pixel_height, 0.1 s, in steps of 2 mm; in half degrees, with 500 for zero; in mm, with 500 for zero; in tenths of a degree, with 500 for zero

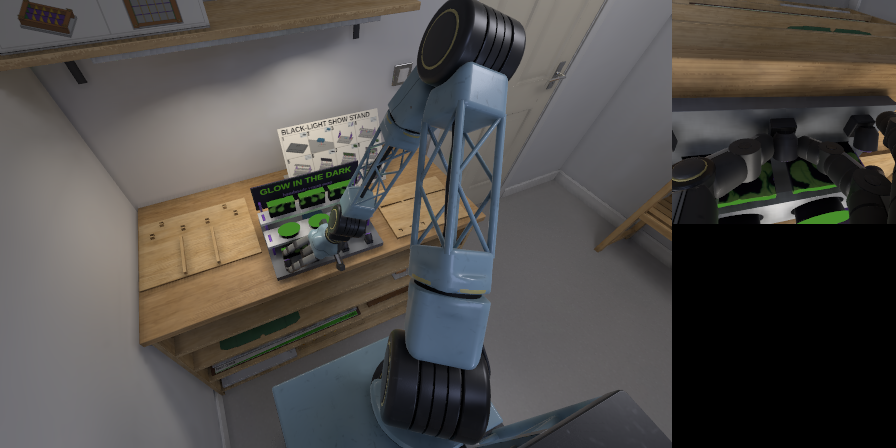R -70 865 592, -36 90 24, -87 -23 -44, 17, tips 0 -20 174, 30 95 176, 0 20 177, -30 95 176. Base. Camera 1779, 0 77 64, 100 0 0

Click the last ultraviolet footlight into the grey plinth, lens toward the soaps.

R314252457500500500485t500532483i500500500m500451469r500501500 B500500500
